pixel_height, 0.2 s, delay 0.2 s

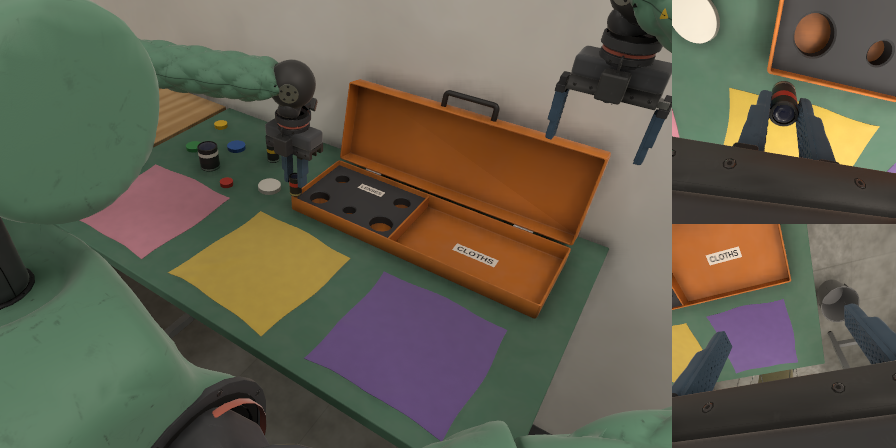R 372 372 653, 0 100 0, 82 0 -57, 110. L -77 617 917, 0 100 0, 82 0 -57, 25. Camera 714, 1 63 78, 100 -1 0

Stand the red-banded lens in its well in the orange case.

R595141342500500500500 L338180096500500499495
